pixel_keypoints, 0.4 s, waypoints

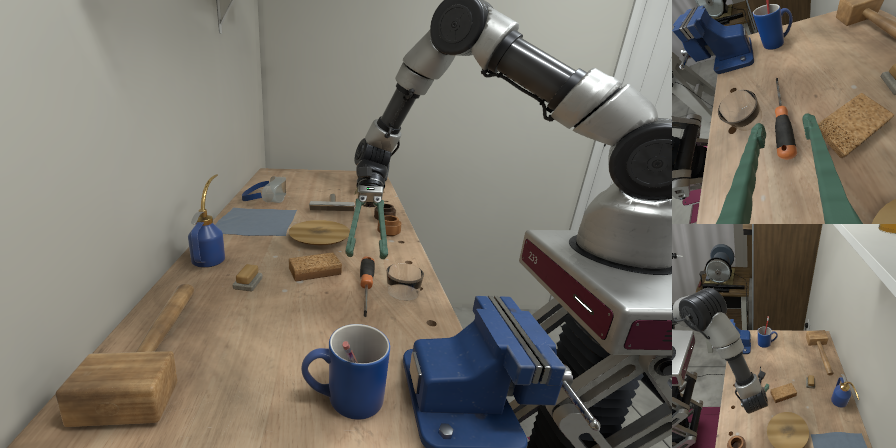R 69 60 811, -9 90 -43, -99 -6 8, 58. Camera 413, 2 -93 -37

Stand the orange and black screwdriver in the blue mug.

R533476505545548507515545506
